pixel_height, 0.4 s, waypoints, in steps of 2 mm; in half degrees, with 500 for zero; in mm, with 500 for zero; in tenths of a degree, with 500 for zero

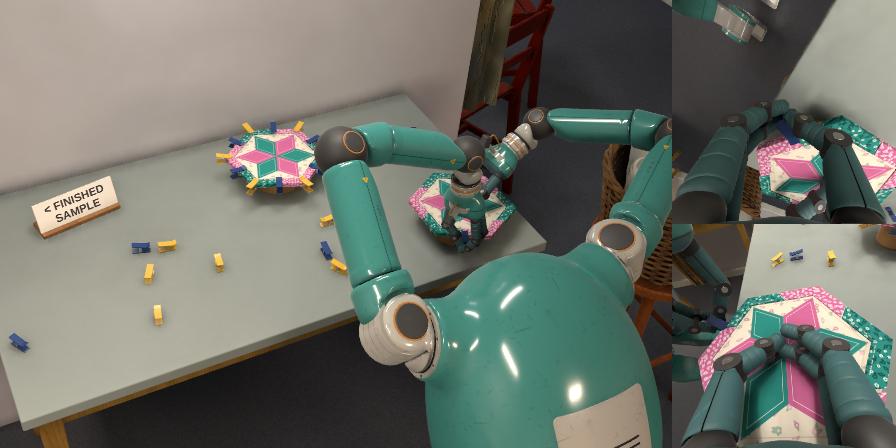R 338 1296 1546, -71 56 -43, -44 13 89, 0, tips 0 -7 144, 12 4 146, -12 0 143. L 332 1312 1413, 11 99 -1, -81 10 58, 0, tips 0 7 146, 12 -3 146, -12 -9 148. Base. Camera 2182, 3 67 74, 100 -5 0

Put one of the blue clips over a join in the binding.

R460200437500500499500t500502500i500500500m500506503 L462235435500500500500t500495498i500502499m500508497 B500500500
